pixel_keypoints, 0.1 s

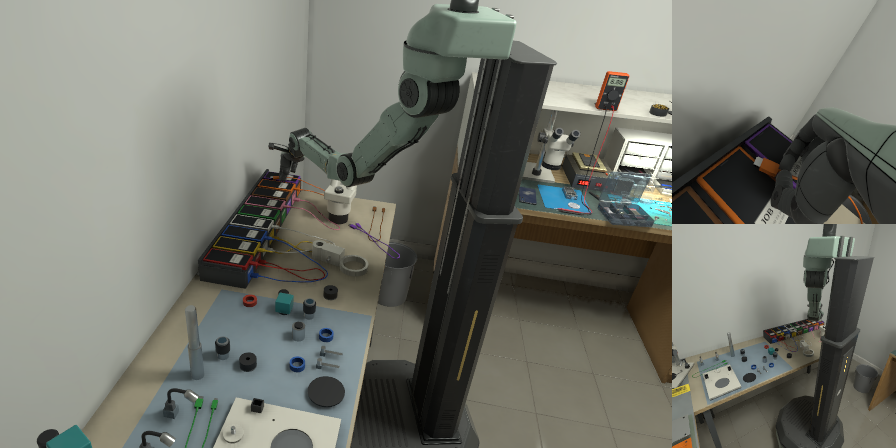R -217 -180 2018, -28 83 48, -7 -52 85, 0, tips 22 45 129, 25 63 131, 8 53 77, -13 50 69. Base. Camera 1745, 6 -85 -52

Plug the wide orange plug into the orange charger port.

R462391500455434499455429504t500503499i500496499m500501501r500502500 B500500500
